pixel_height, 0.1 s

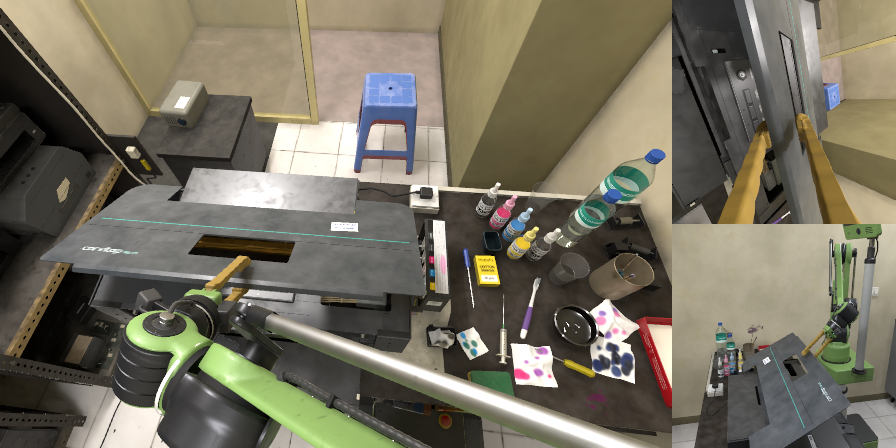R -193 580 238, 7 74 67, 8 -67 73, 32. Camera 958, -3 86 51, 100 4 0

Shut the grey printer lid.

R241278372500500500499
